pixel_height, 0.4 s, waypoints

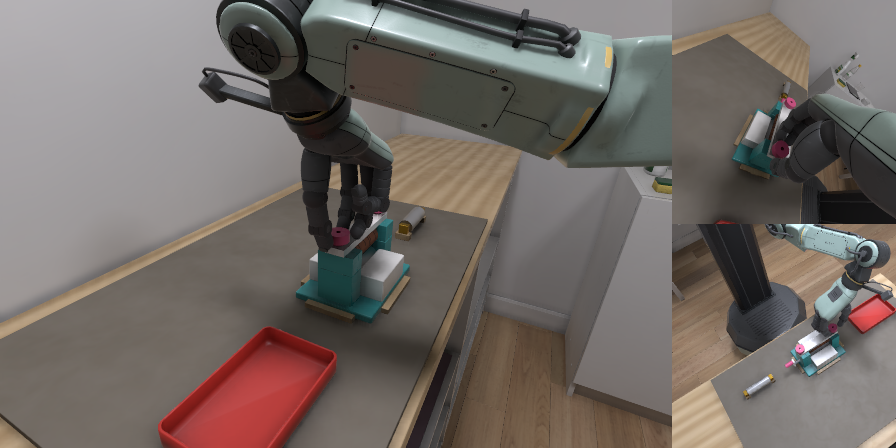R 9 207 444, 0 100 0, 59 0 81, 34, tips 20 29 148, 31 83 150, 8 83 150, -13 49 80. Camera 334, 1 41 91, 100 -2 0

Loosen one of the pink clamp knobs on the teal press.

R338229127500503499497t500502500i500497500m500498500r500500499
